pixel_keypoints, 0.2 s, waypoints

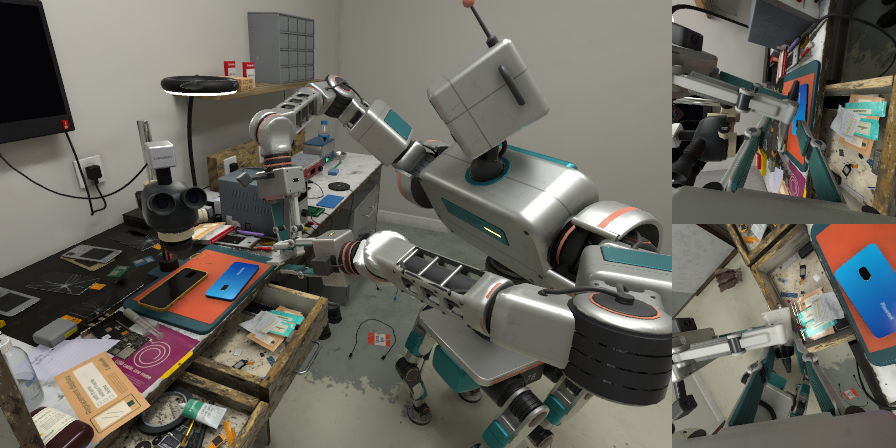R -102 53 848, 15 98 11, -76 4 64, 33. L -111 74 821, -77 5 64, 24 95 22, 44. Camera 654, 3 -90 -43

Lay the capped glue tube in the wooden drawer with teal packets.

R446456500462533502448533497 L509548454
